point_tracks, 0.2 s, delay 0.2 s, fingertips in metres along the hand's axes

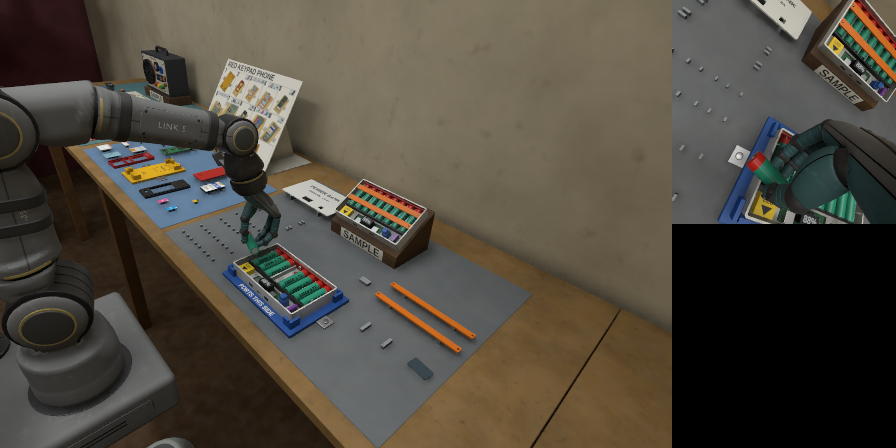R -166 31 781, -40 87 28, 81 20 55, 13, tips 12 26 104, 20 52 105, 5 51 105. Base. Camera 508, 6 -85 -52
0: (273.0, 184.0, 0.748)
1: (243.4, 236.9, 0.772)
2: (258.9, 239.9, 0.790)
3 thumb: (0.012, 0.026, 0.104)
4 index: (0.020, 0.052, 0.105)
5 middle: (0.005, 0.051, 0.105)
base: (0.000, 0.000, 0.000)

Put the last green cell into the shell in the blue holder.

0: (280.6, 189.4, 0.724)
1: (254.7, 240.6, 0.769)
2: (264.5, 243.6, 0.775)
3 thumb: (0.013, 0.037, 0.101)
4 index: (0.019, 0.046, 0.104)
5 middle: (0.005, 0.045, 0.103)
